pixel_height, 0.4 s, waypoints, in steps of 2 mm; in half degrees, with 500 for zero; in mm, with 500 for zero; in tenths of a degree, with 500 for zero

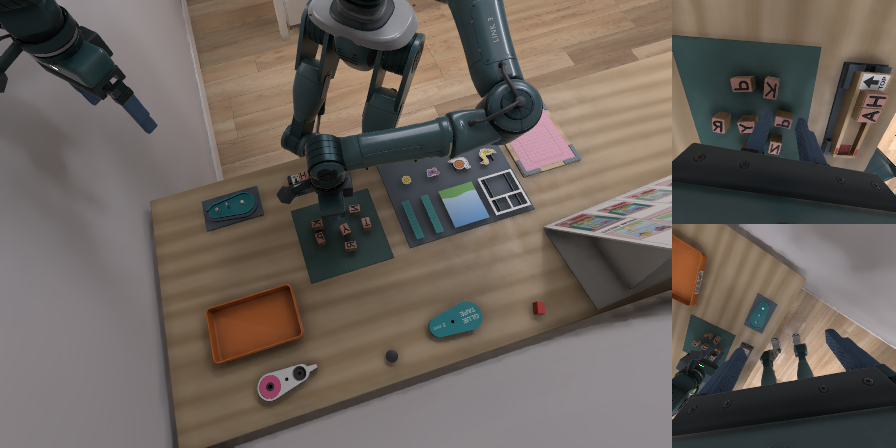R -365 428 369, 0 100 0, -87 0 50, 110. L -39 697 310, 0 100 0, -14 0 99, 34. Base. Camera 1532, -4 93 36, 100 4 0

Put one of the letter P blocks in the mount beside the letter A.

R119109552 L331209413500500500500 B500500500
